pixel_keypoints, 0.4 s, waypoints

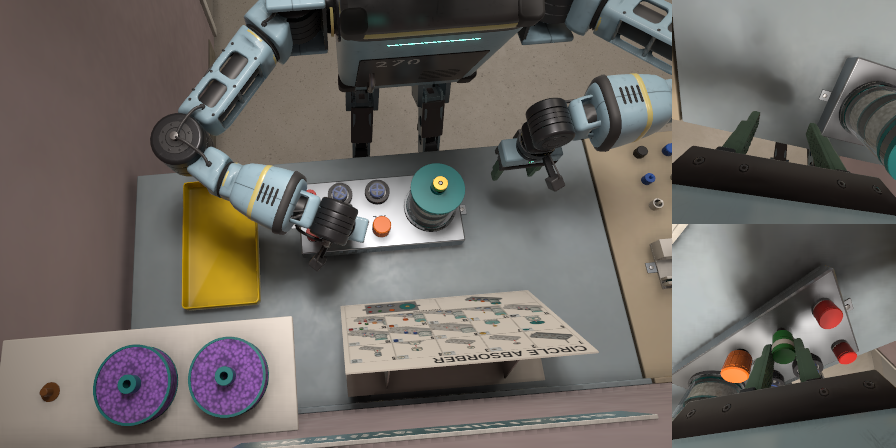R 15 7 1099, 9 6 99, -96 -25 10, 28. L 378 -111 1079, 2 30 95, -99 12 -1, 65. Base. Camera 1133, -2 -31 -95

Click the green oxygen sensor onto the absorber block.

R501501509514508509498502508 L694384500 B500500500
